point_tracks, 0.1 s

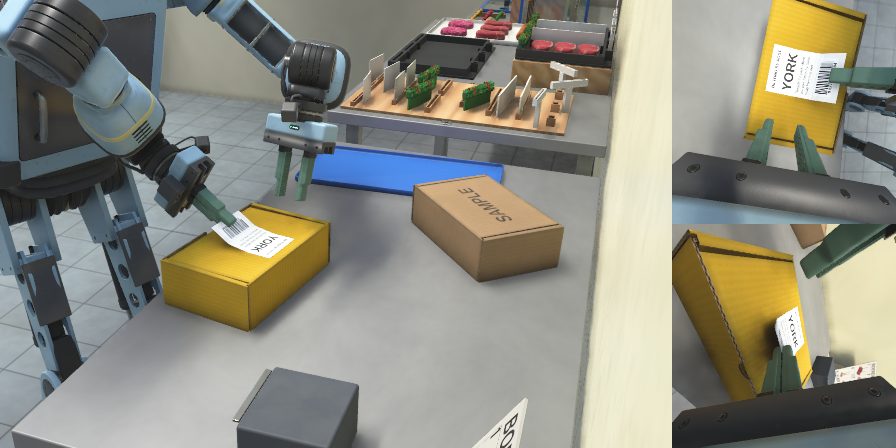R -178 -5 1267, 74 66 -12, 49 -65 -59, 0. L -75 -55 1297, -18 97 17, -88 -24 42, 29. Base. Camera 659, 2 -90 -44
0: (172.6, 171.4, 1.281)
1: (222.9, 223.7, 1.273)
2: (227.9, 215.8, 1.261)
10: (302.2, 118.8, 1.277)
11: (277.4, 187.1, 1.308)
12: (302.5, 193.5, 1.287)
base: (0.000, 0.000, 0.000)

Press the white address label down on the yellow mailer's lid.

0: (173.2, 176.3, 1.285)
1: (223.1, 228.7, 1.277)
2: (228.2, 220.7, 1.265)
10: (281.6, 134.3, 1.230)
11: (260.3, 204.3, 1.270)
12: (285.8, 211.0, 1.249)
